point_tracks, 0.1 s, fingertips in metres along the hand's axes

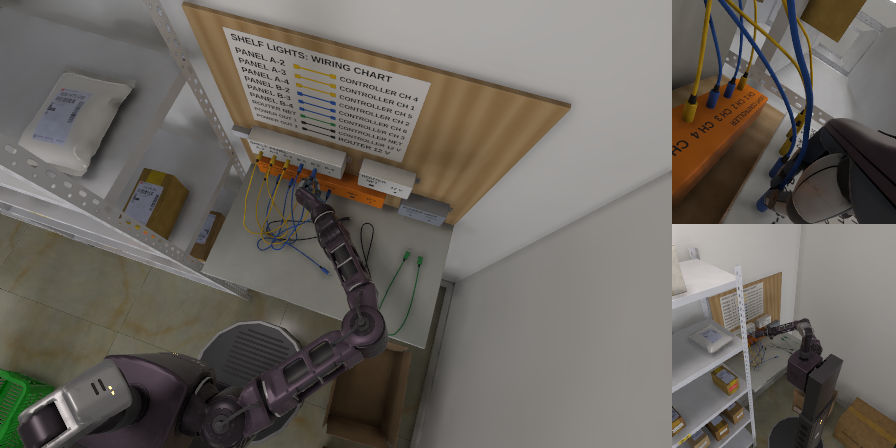R -68 -126 1008, 17 -84 51, -98 -17 5, 0, tips 13 33 104, 14 47 106, 5 36 58, -8 35 51, -18 34 46. Base. Camera 1977, 1 -33 -94
0: (301.9, 213.8, 0.946)
1: (314.7, 179.4, 1.007)
2: (307.8, 178.3, 1.008)
3 thumb: (0.013, 0.033, 0.104)
4 index: (0.014, 0.047, 0.106)
5 middle: (0.005, 0.036, 0.058)
6 ring: (-0.008, 0.035, 0.051)
7 little: (-0.018, 0.034, 0.046)
base: (0.000, 0.000, 0.000)

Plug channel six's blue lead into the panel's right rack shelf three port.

0: (305.4, 210.9, 0.949)
1: (316.6, 176.4, 1.010)
2: (309.6, 175.5, 1.011)
3 thumb: (0.013, 0.037, 0.103)
4 index: (0.015, 0.040, 0.103)
